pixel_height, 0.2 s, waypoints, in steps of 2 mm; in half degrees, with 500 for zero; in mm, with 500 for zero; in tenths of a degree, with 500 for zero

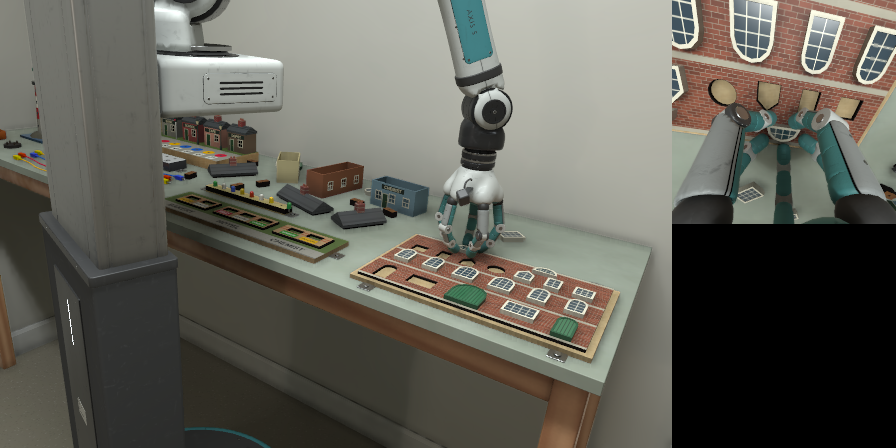R 263 366 913, 0 100 0, -20 0 98, 36, tips 0 -28 147, 21 -7 146, 16 22 146, -14 19 147, -27 -9 146. Base. Camera 1244, 2 35 94, 100 -6 0

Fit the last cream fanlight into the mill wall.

R464243439500500500502t500499500i500500500m500499500r499502500l497499500 B500500500
